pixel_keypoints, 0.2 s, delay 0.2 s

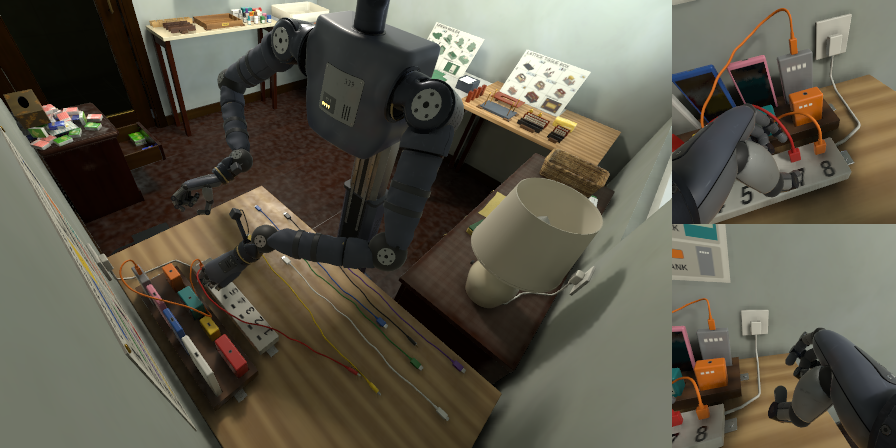R -434 -29 948, -27 96 9, -88 -21 -43, 18, tips 16 24 107, 17 70 107, 6 44 74, -10 40 66, -21 39 59. L -355 144 908, -50 38 78, 66 -42 63, 28, tips 15 -16 124, 15 -75 125, 6 -43 74, -10 -40 66, -22 -39 60. Base. Camera 856, 12 -68 -72

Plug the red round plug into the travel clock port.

R364426500360486498349483502t500500500i500500500m500500500r500500500l500500500 L397544457393558459381569464t500497500i499500500m500500500r500500499l500500500 B500500500
